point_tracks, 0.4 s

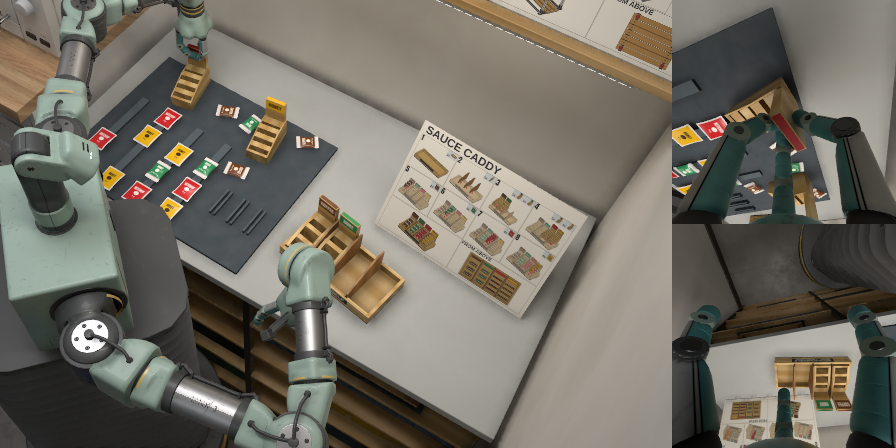R -71 204 1458, -9 54 84, -31 -81 49, 142, tips 0 -82 147, 71 41 147, -71 41 147. L -369 -449 1999, -8 54 84, 35 -77 54, 6, tips 0 19 146, 6 -4 145, -5 -4 146. Base. Camera 1575, 9 -54 -84
0: (301.7, 300.3, 1.358)
1: (310.7, 366.7, 1.418)
2: (286.8, 292.5, 1.498)
3: (0.000, -0.082, 0.147)
4: (0.071, 0.041, 0.147)
5: (-0.071, 0.041, 0.147)
10: (192.4, 18.5, 1.899)
11: (197.9, 50.3, 2.006)
12: (193.5, 56.5, 1.992)
13: (0.000, 0.019, 0.146)
14: (0.006, -0.004, 0.145)
15: (-0.005, -0.004, 0.146)
base: (0.000, 0.000, 0.000)

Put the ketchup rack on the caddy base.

0: (301.6, 300.5, 1.357)
1: (310.7, 366.9, 1.418)
2: (286.7, 292.6, 1.498)
10: (195.0, 8.7, 1.855)
11: (201.4, 40.2, 1.965)
12: (194.8, 49.4, 1.945)
13: (0.000, -0.005, 0.133)
14: (-0.019, 0.011, 0.124)
15: (0.020, 0.012, 0.124)
